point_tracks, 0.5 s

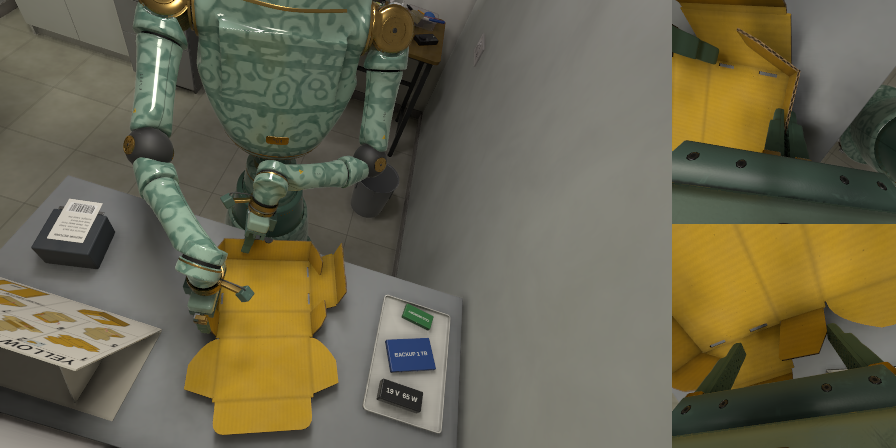R -280 183 847, -18 56 81, -8 81 -57, 104. L -231 59 961, -41 77 49, -13 -58 80, 3. Base. Camera 901, 19 -55 -82
0: (206.0, 280.7, 0.750)
1: (218.5, 278.9, 0.883)
2: (203.7, 330.3, 0.812)
10: (259.7, 209.0, 0.902)
11: (245.6, 243.0, 0.970)
12: (245.1, 248.6, 0.952)
base: (0.000, 0.000, 0.000)

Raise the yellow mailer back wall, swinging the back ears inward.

0: (198.9, 262.2, 0.742)
1: (211.1, 258.0, 0.875)
2: (208.3, 309.8, 0.817)
10: (259.3, 211.5, 0.906)
11: (245.7, 244.7, 0.976)
12: (245.1, 250.5, 0.958)
